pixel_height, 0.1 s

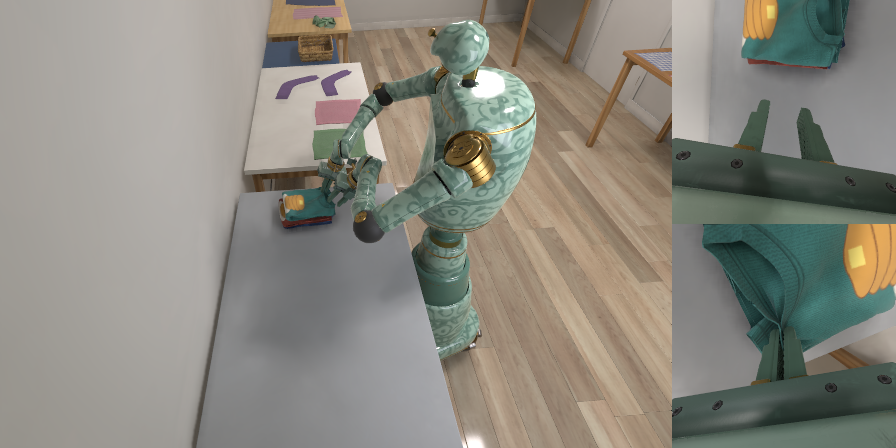R -88 1061 1293, -39 92 -6, -91 -39 -13, 3. L -37 956 1097, -57 81 14, 82 57 4, 32. Base. Camera 1135, -2 70 71, 100 4 0

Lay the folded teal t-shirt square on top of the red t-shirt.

R323188075500500504519 L334200179 B500500500
